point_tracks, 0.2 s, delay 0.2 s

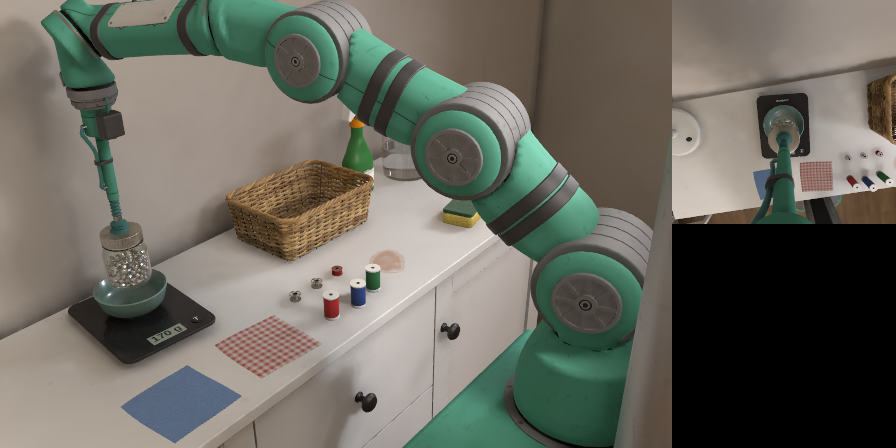R -343 9 1118, 4 89 45, 66 -36 66, 0. Camera 665, -4 -89 -45
0: (104.8, 158.0, 1.064)
1: (113.4, 230.9, 1.112)
2: (124.3, 226.3, 1.125)

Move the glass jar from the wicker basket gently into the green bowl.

0: (105.1, 157.5, 1.067)
1: (113.7, 230.3, 1.114)
2: (124.6, 225.7, 1.127)
